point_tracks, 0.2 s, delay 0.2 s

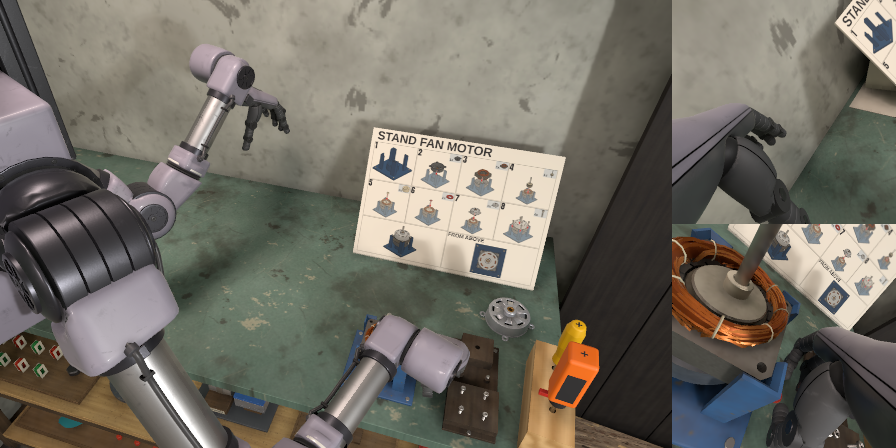R 180 290 909, 4 78 62, 40 -58 71, 16, tips 15 25 108, 23 68 110, 5 43 74, -11 40 66, -27 38 59. L -166 -206 1134, -2 77 64, -66 47 -58, 96, tips 15 12 123, 26 -105 124, 5 -106 125, -16 -106 122, -40 -102 103. Base. Camera 810, 2 -77 -64
0: (436.3, 336.2, 0.835)
1: (428.4, 384.7, 0.896)
2: (433.3, 369.4, 0.922)
3: (0.015, 0.025, 0.108)
4: (0.023, 0.068, 0.110)
5: (0.005, 0.043, 0.074)
6: (-0.011, 0.040, 0.066)
7: (-0.027, 0.038, 0.059)
10: (260.3, 86.8, 1.057)
11: (245.4, 144.5, 1.101)
12: (282.4, 126.4, 1.168)
13: (0.015, 0.012, 0.123)
14: (0.026, -0.105, 0.124)
15: (0.005, -0.106, 0.125)
16: (-0.016, -0.106, 0.122)
17: (-0.040, -0.102, 0.103)
base: (0.000, 0.000, 0.000)

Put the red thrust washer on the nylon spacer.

0: (435.3, 339.7, 0.841)
1: (428.1, 385.8, 0.906)
2: (431.9, 374.2, 0.925)
3: (0.015, 0.030, 0.108)
4: (0.021, 0.060, 0.109)
5: (0.005, 0.043, 0.075)
